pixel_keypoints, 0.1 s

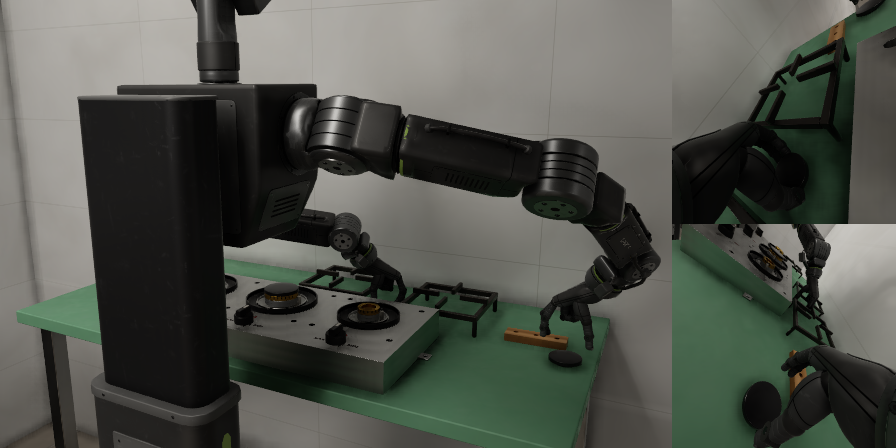R 429 210 1157, 0 98 22, -66 -16 73, 74, tips 13 -4 105, 20 82 105, 6 82 105, -8 33 55, -18 33 50. L 118 184 1429, 1 98 22, -94 9 -33, 38, tips 12 -13 104, 20 -64 105, 5 -63 105, -8 -34 52, -18 -33 47. Base. Camera 521, -1 -97 -22

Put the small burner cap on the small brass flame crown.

R733574500t500500500i500500500m500501500r500500500l500500500 L549528492540604496558602488t502478495i499511498m500511497r499500498l501500499 B500500500
